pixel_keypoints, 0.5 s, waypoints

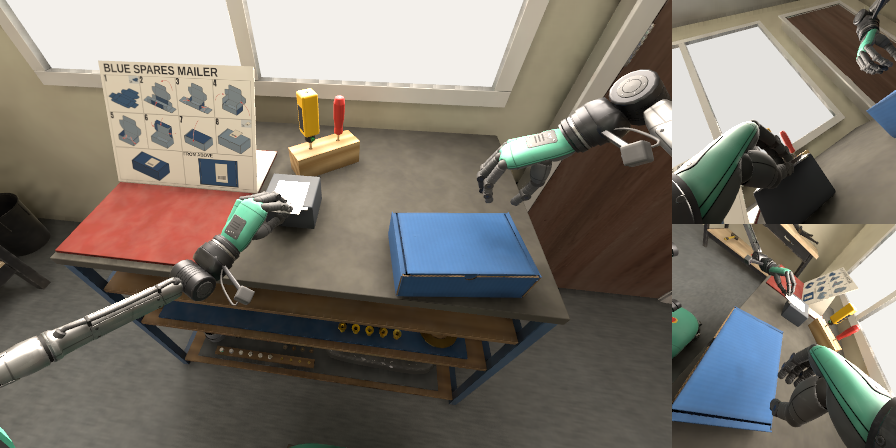R 316 -51 566, 2 67 74, -96 -20 20, 31, tips 15 24 124, 21 70 126, 4 70 125, -12 70 122, -27 73 109. L -110 -26 644, 53 -20 82, -27 88 40, 0, tips 16 -43 124, 21 -55 126, 4 -54 124, -13 -50 121, -27 -51 109. Base. Head 8 41. Camera 1303, -2 -67 -74

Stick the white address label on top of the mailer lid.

R695376500681462499649455501t500500501i500500500m500500500r500500500l500500500 L390490429438480441440467440t501488496i499510496m500503499r500502500l500499500 B500500500 E500499
